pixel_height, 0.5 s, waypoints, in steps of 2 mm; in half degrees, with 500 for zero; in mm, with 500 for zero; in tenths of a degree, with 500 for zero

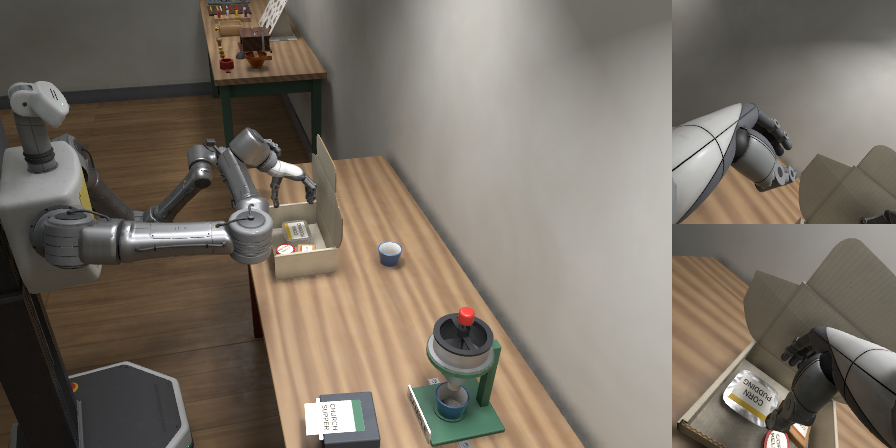R -119 887 1491, 5 100 1, 96 -5 28, 82, tips 11 2 134, 25 100 135, 7 100 135, -11 101 131. L -189 832 1671, 91 16 -38, -40 23 -89, 25, tips 15 -30 134, 25 -71 135, 7 -72 136, -11 -72 131. Base. Camera 1832, 1 55 84, 100 -1 0

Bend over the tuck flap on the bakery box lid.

R279170530502490478490t501506500i500494500m500495500r500495500 L284165503500500500499t500500500i500500500m500500499 B500500500
